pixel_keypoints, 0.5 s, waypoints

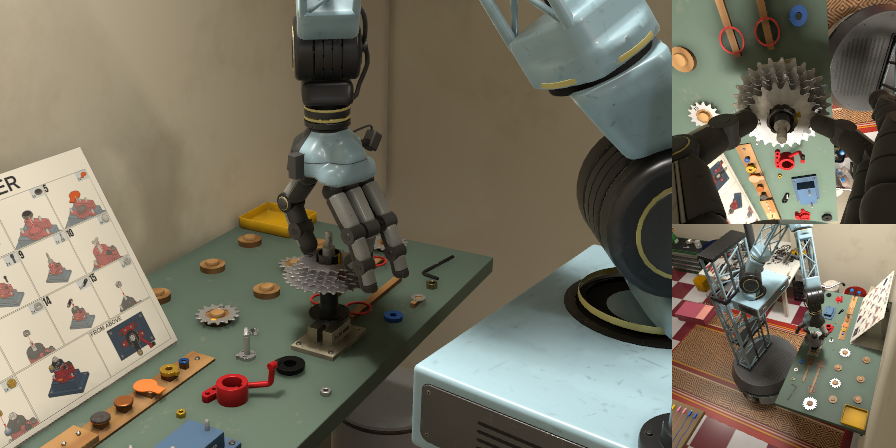R -8 38 1228, 1 93 37, 71 25 -66, 57, tips 0 -41 167, 30 99 174, 0 39 170, -30 99 174. Camera 618, 0 -93 -36

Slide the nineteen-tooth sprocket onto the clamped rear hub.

R491414500470528502515553497t500496503i500526483m500506503r500526482
